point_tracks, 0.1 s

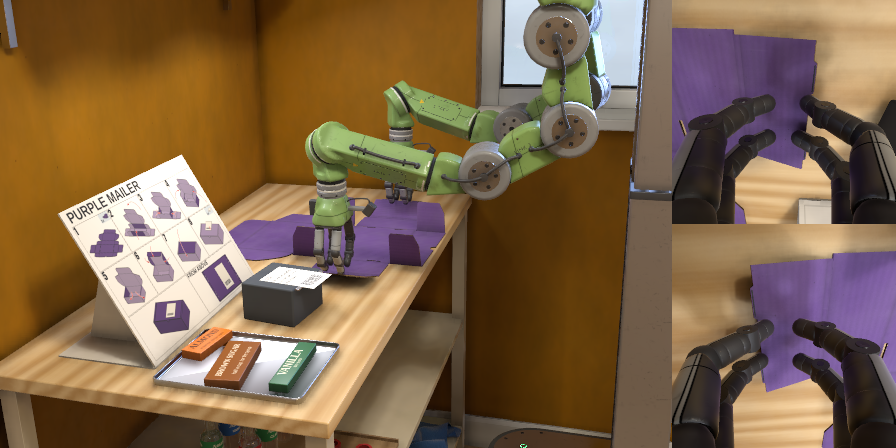R 167 -69 2183, 1 96 27, -35 25 -90, 15, tips 18 -16 146, 18 15 146, -18 16 147, -18 -24 149. L 0 80 1746, 5 94 35, -34 35 -88, 21, tips 18 21 148, 18 -16 147, -18 -15 147, -18 15 146. Base. Camera 656, -4 -95 -31
0: (399.8, 150.4, 2.151)
1: (401.3, 194.6, 2.199)
2: (397.5, 197.7, 2.167)
3: (0.018, -0.016, 0.146)
4: (0.018, 0.015, 0.146)
5: (-0.018, 0.016, 0.147)
6: (-0.018, -0.024, 0.149)
10: (331.8, 207.0, 1.704)
11: (331.5, 265.4, 1.728)
12: (338.1, 257.8, 1.764)
13: (0.018, 0.021, 0.148)
14: (0.018, -0.016, 0.147)
15: (-0.018, -0.015, 0.147)
16: (-0.018, 0.015, 0.146)
base: (0.000, 0.000, 0.000)

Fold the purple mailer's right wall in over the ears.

0: (396.7, 150.9, 2.124)
1: (400.0, 193.5, 2.183)
2: (396.3, 198.1, 2.152)
3: (0.018, -0.015, 0.147)
4: (0.018, 0.016, 0.146)
5: (-0.018, 0.016, 0.146)
6: (-0.018, 0.007, 0.136)
10: (337.0, 200.4, 1.727)
11: (335.6, 258.3, 1.745)
12: (339.9, 254.8, 1.769)
13: (0.019, 0.002, 0.141)
14: (0.018, -0.015, 0.147)
15: (-0.018, -0.016, 0.147)
16: (-0.018, 0.016, 0.146)
